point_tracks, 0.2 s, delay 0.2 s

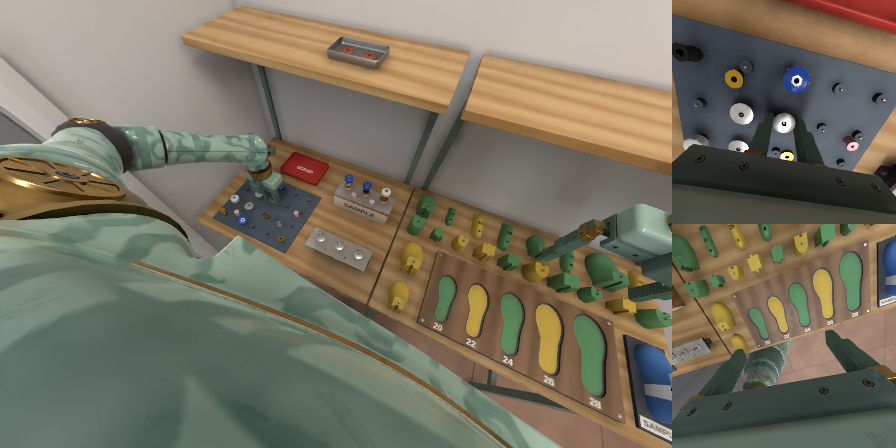R 402 76 350, 0 51 86, 84 46 -27, 110. L -219 -90 765, 0 51 86, 89 38 -23, 29. Base. Head 32 59. Camera 632, 0 -51 -86
0: (700.3, 236.1, 0.247)
1: (546.7, 250.9, 0.368)
2: (643.5, 294.5, 0.332)
10: (260.7, 172.1, 0.662)
11: (276.9, 199.4, 0.759)
12: (264.9, 194.2, 0.771)
base: (0.000, 0.000, 0.000)
head: (0.566, 1.034)

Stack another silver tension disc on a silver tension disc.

0: (700.5, 236.3, 0.247)
1: (546.8, 251.0, 0.368)
2: (643.6, 294.5, 0.332)
10: (271.6, 172.8, 0.614)
11: (286.1, 201.2, 0.713)
12: (275.7, 196.7, 0.722)
